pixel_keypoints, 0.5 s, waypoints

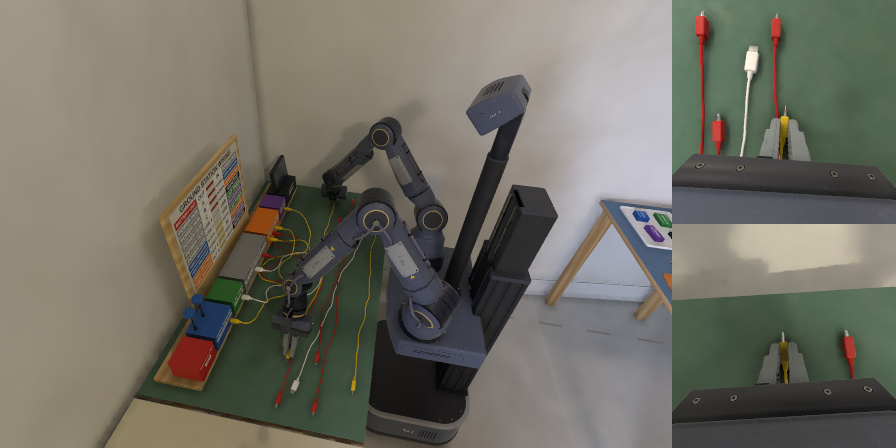R -3 -117 1644, 5 26 96, 99 12 -9, 10. L -138 376 1051, -14 95 27, -96 -19 19, 10. Base. Camera 988, 4 -76 -65

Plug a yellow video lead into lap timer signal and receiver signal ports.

R496444460493458462497458464 L458620483448672485454676485 B500500500
